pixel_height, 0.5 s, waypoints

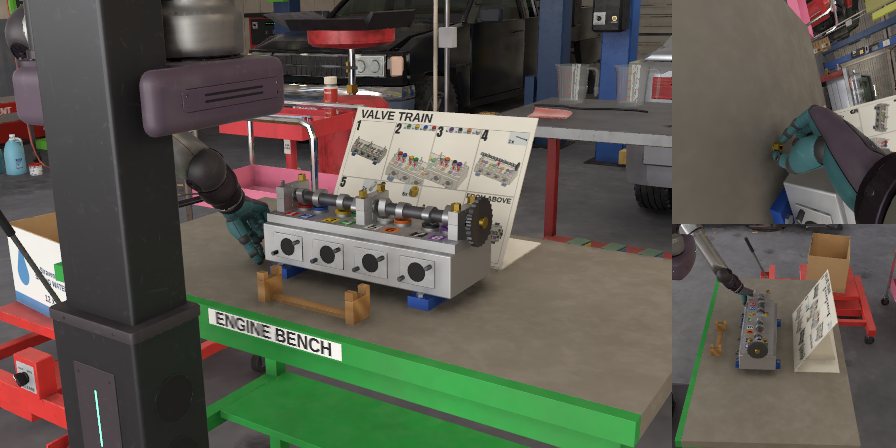R -167 484 1514, 39 92 -3, 8 0 100, 6, tips 15 32 125, 15 62 126, 6 44 74, -10 40 66, -22 39 60. Base. Camera 499, -1 27 96, 100 3 0

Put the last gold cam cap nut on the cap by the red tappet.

R257249026500500500495t500510497i502487497m500500498r500500498l501500497 B500500500
